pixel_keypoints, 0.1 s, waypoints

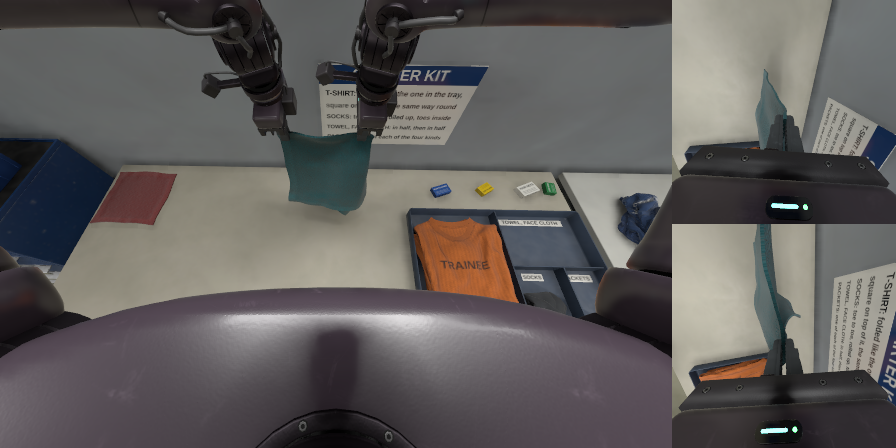R 59 -207 511, -6 22 97, 1 -98 22, 5. L -117 -207 511, 4 21 98, 0 -98 22, 3. Base. Head 0 63. Camera 816, 0 -45 -89

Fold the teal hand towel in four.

R537302500525369501525359498 L431302500448359499448368501 B500500500 E500500
